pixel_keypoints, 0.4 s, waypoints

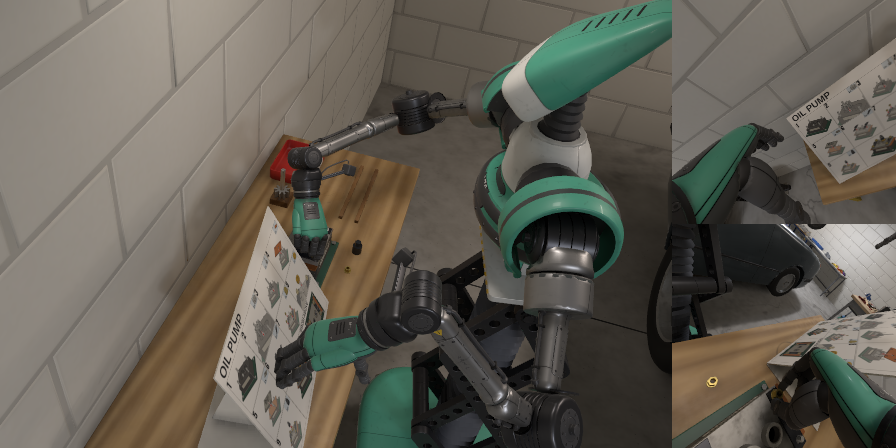R -51 67 1484, -11 74 66, 24 67 -71, 4, tips 16 32 124, 16 58 124, 7 44 65, -10 41 58, -22 40 53. L -16 216 943, -11 74 67, 99 14 0, 96, tips 15 12 123, 21 -106 124, 4 -106 125, -13 -107 122, -28 -104 102. Base. Camera 1132, 11 -74 -67

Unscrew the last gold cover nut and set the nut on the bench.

R482484501479536503474549500t500500500i500500500m500500500r500500500l500500500 L496640500 B500500500
